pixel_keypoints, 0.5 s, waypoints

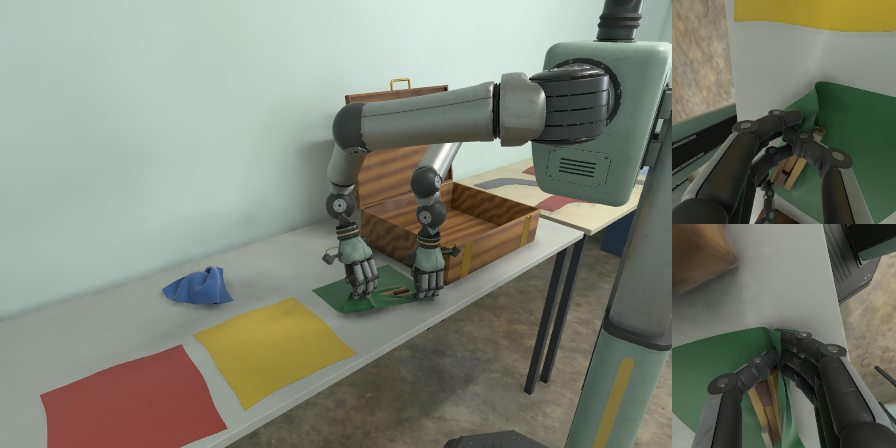R 238 189 1228, -1 92 38, 37 36 -86, 0, tips 0 -16 144, 23 4 147, 0 2 147, -23 2 147. L 71 176 1153, 26 96 7, -58 10 81, 0, tips 0 8 144, 23 10 141, 0 -8 148, -23 7 141. Base. Camera 684, 2 -91 -41

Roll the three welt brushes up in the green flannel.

R590545502585601499587604505t500524488i500486494m500486493r500486493 L515534500t500478487i500502499m500519491r500500500 B500500500
